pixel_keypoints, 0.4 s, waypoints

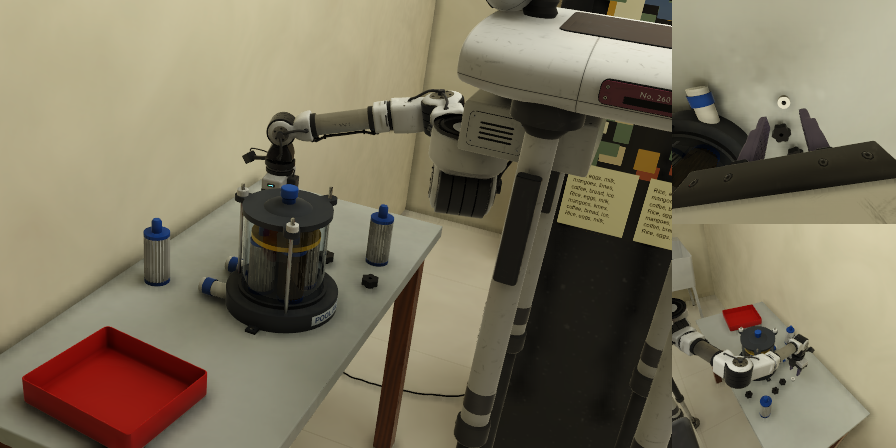R -144 -15 1824, -10 89 44, 26 -41 88, 42. Base. Camera 880, 9 -90 -43

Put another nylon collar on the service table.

R442355461434436462443422463
